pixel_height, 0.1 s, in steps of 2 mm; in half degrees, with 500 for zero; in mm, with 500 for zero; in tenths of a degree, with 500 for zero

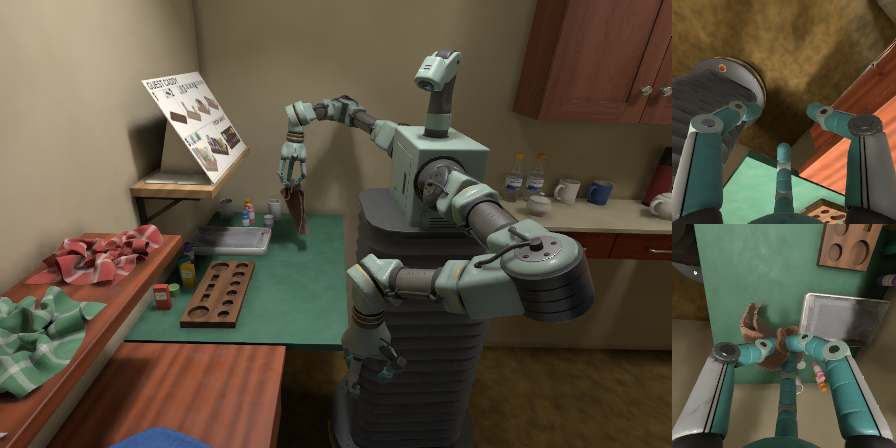R -147 438 1256, -11 99 -7, -92 -8 39, 8, tips 0 -15 144, 13 1 143, -1 8 141. L 77 607 555, 0 100 0, -44 0 -90, 60, tips 0 38 146, 33 -19 146, -33 -19 146. Base. Camera 1511, 2 43 90, 100 -4 0

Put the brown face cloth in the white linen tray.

R289182536498524504497t500518490i476492485m514485486 L362376452500500500499t500500500i500500500m500500500
